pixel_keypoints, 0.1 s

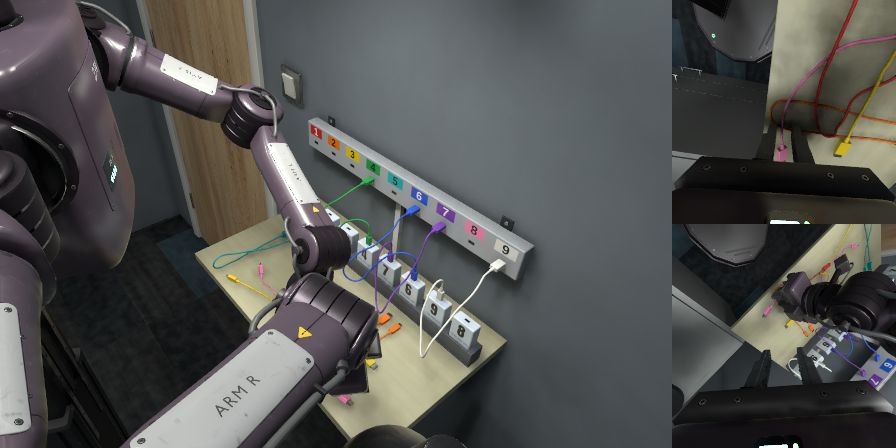R 24 192 684, 14 37 92, -10 -92 39, 36. L -20 286 878, 9 84 53, 72 -42 55, 20. Base. Camera 796, 0 -77 -63

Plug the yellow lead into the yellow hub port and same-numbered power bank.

R505679500518726500513667500 L480656498 B500500500
